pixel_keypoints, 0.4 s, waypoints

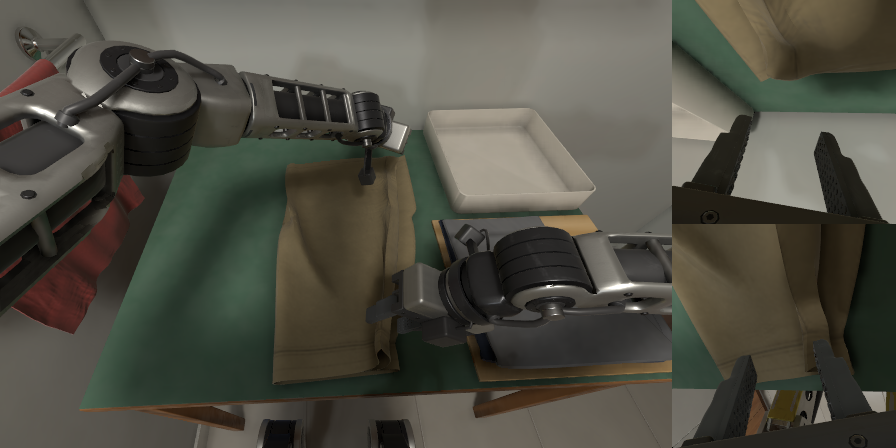R 75 134 418, -49 45 74, 86 38 34, 44. L 109 -178 640, 34 -10 93, -88 -37 29, 49. Base. Head 0 53. Camera 1274, 0 -61 -79

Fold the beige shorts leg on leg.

R627600475538627479575646480 L537349472535361477566375476 B500500500 E501499
